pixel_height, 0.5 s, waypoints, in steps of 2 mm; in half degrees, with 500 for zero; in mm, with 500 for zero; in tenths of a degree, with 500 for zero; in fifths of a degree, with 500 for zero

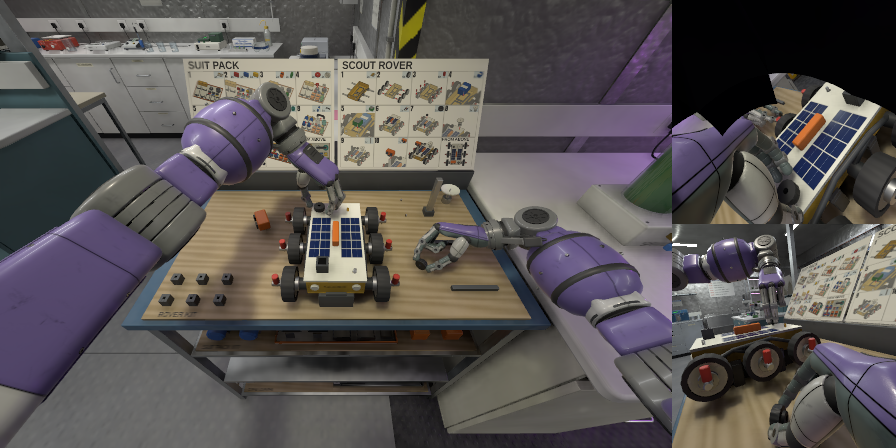R 200 448 334, -63 69 -37, -68 -26 68, 10, tips 15 29 124, 15 64 126, 7 45 65, -10 42 58. L -38 363 429, 0 100 1, -94 -1 35, 35, tips 15 -22 125, 23 -72 125, 7 -72 126, -10 -40 66. Base. Head 0 45. Camera 1323, 0 70 71, 100 0 0

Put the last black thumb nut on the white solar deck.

R436261434500500500490t501508498i501492498m500500499r500499500 L319204480500500500501t500500500i500500500m500499500r500500500 B500500500
